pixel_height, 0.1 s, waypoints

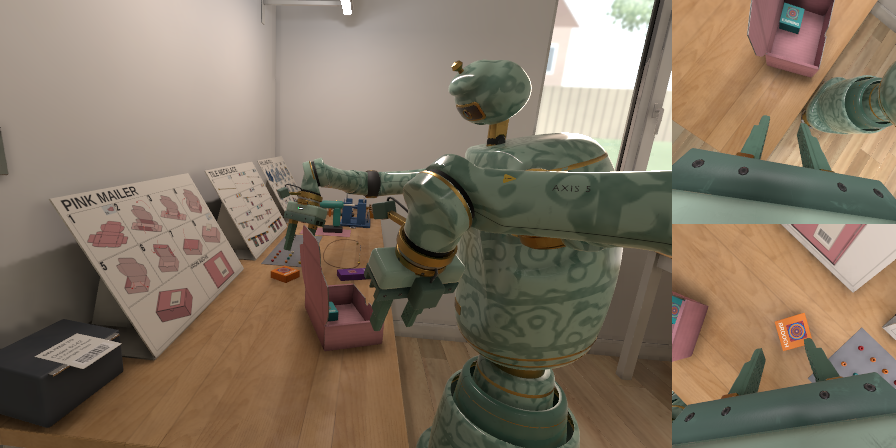R -92 295 905, -21 94 -27, -78 1 63, 55. L 93 246 455, -13 91 40, 95 0 31, 40. Base. Camera 377, 1 24 97, 100 -5 0

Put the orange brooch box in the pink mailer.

R293247078500494500500 L392318130500499500500 B500500499
